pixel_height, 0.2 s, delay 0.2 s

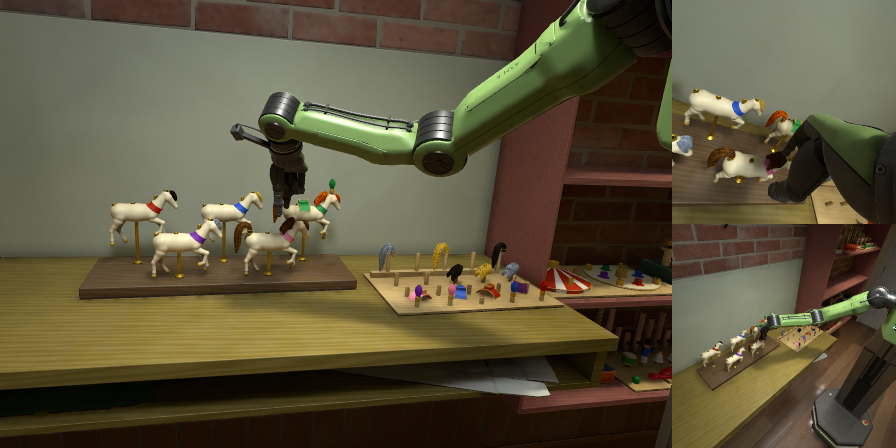R -98 220 988, -1 100 6, 16 -5 99, 28, tips 15 17 125, 15 76 126, 7 44 74, -10 40 66. Base. Camera 412, 2 25 97, 100 -7 0

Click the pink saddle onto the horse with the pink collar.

R284205193500500500499t500500500i500500500m500500500r500500500 B400498518
